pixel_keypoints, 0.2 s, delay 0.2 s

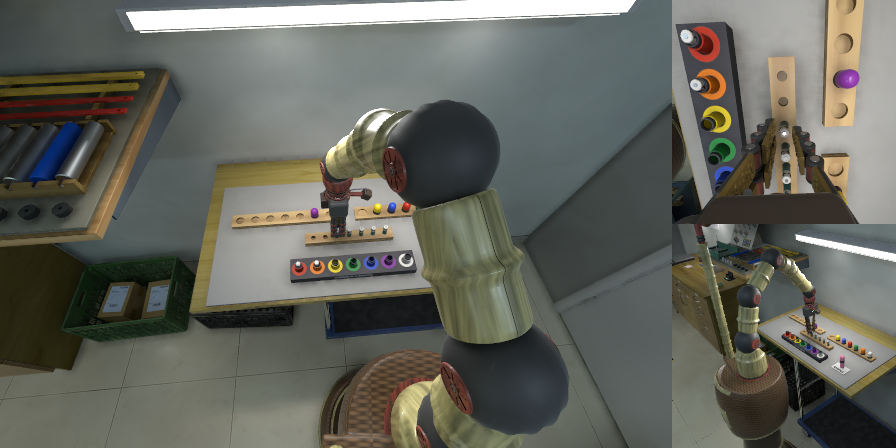R 4 13 924, 0 55 83, -9 -83 55, 23. Camera 860, 0 -55 -83

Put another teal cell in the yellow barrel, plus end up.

R501471504500509511500501497
